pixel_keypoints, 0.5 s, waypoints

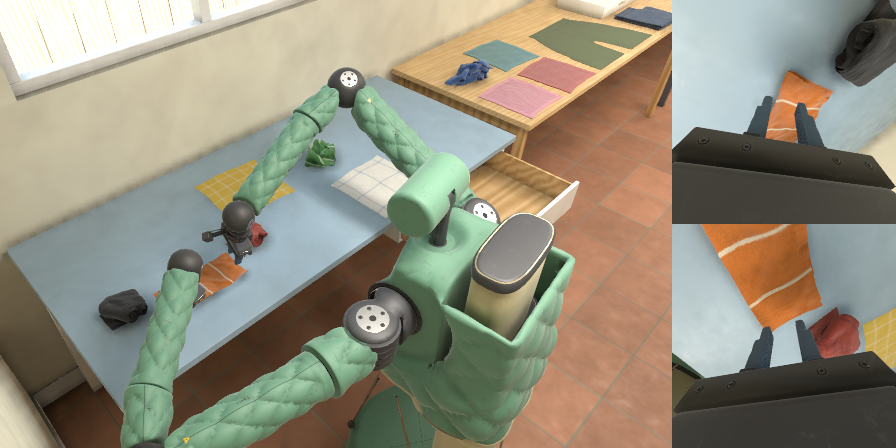R -307 95 1642, -20 56 81, -53 -76 39, 33. L -427 216 1516, -25 53 81, -78 -60 15, 33. Base. Camera 2031, -1 -75 -66

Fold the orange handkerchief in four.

R387487516392538505388516515 L347573495340604491360614493 B500500500
